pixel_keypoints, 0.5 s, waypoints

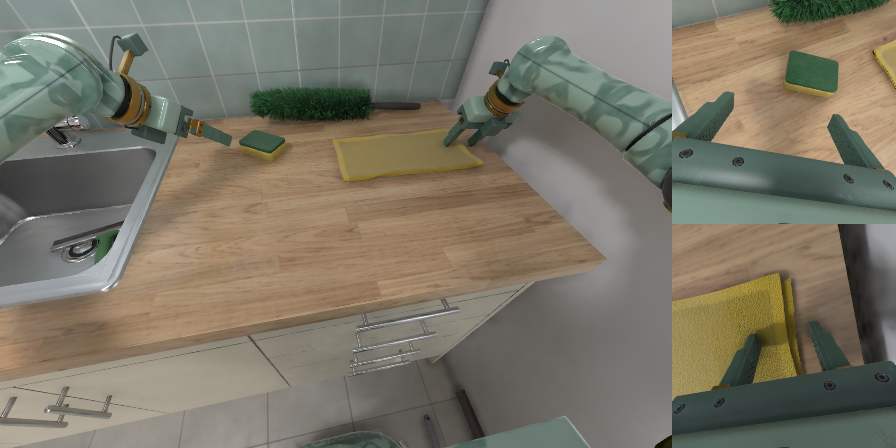R 309 -207 623, -15 30 94, 98 -6 18, 57. L -267 -184 501, 31 -2 95, 90 34 -29, 110. Camera 1264, 0 -65 -76

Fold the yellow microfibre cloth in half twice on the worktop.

R648326503609379509620379496 L303323500
